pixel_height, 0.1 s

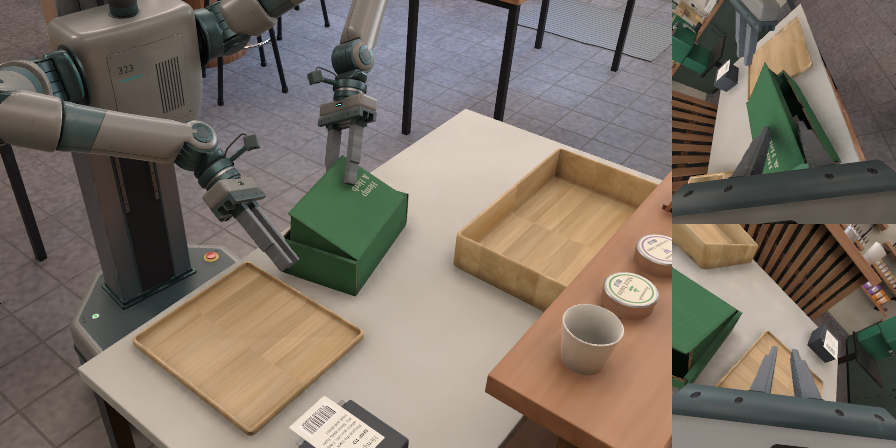R -89 792 939, 63 55 -55, -29 -49 -82, 25. L 5 807 1203, -10 68 -73, -65 50 56, 49. Base. Camera 927, 0 61 80, 100 1 0

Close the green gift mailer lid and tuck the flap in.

R287269135492494506500 L340181118507499507498 B500500500
